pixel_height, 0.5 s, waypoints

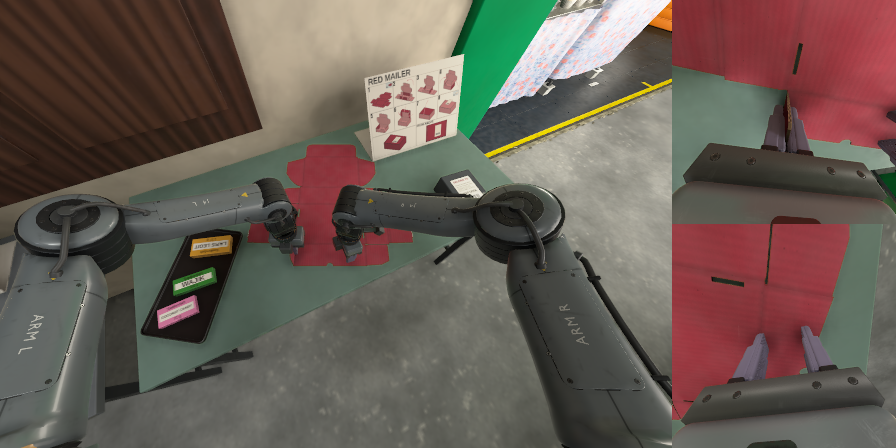R 38 717 278, 0 100 0, 35 0 -94, 48. L -140 703 280, 1 100 0, 100 -1 0, 6. Base. Head 0 62. Camera 732, 0 88 47, 100 0 0

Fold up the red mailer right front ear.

R350246064500483500460 L292249030500500500494 B500500500
